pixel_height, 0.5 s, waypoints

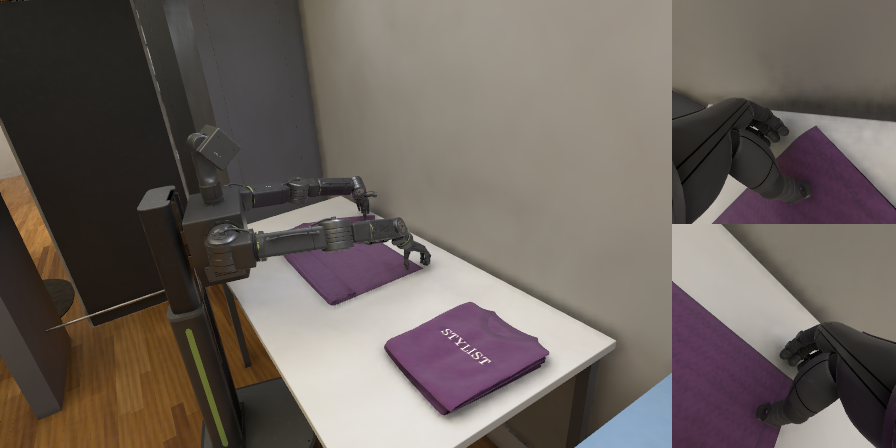R 195 790 1333, -3 100 -1, 88 3 47, 56, tips 13 5 104, 18 73 105, 3 74 105, -11 74 102, -22 73 92. L 48 788 1841, 0 100 -3, -18 -3 -98, 56, tips 12 -5 105, 18 -73 106, 3 -74 105, -11 -74 102, -24 -76 91. Base. Camera 804, -5 41 91, 99 12 0

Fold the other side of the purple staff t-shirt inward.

R414264013500500500493t500503500i500496500m500498500r500498500l499501499 L365215011500500500487t501488500i500505500m500503500r500505500l500506500 B500500500
